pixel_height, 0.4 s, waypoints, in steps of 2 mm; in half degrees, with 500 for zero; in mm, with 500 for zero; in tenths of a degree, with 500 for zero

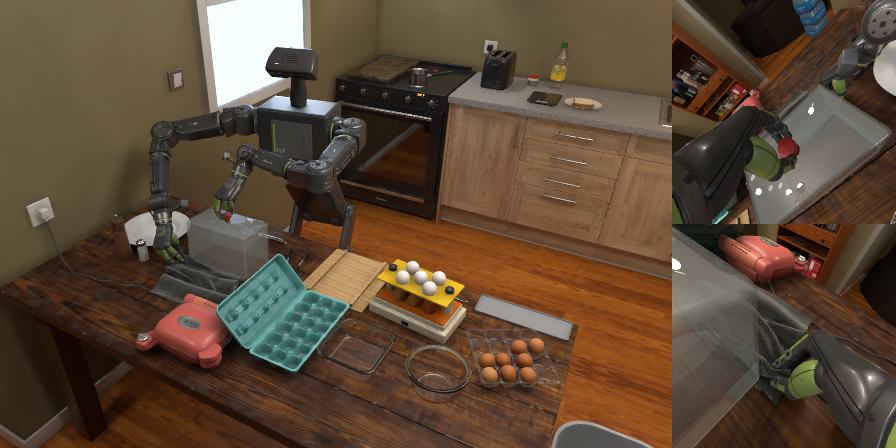R -566 1120 1596, 38 93 -5, -13 0 -99, 3, tips 18 31 125, 28 50 125, 4 49 124, -11 43 56, -22 42 51. L -380 945 1628, -1 100 -3, 63 3 78, 24, tips 17 -28 123, 24 -67 126, 6 -68 125, -10 -43 56, -22 -42 51. Base. Camera 1910, 0 52 86, 100 -1 0

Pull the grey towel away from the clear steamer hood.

R178260396499500501497t500533487i492487494m502490494r500500500l501500501 L227214479501501498485t492478492i497516495m500513495r500501500l501500500 B500500500
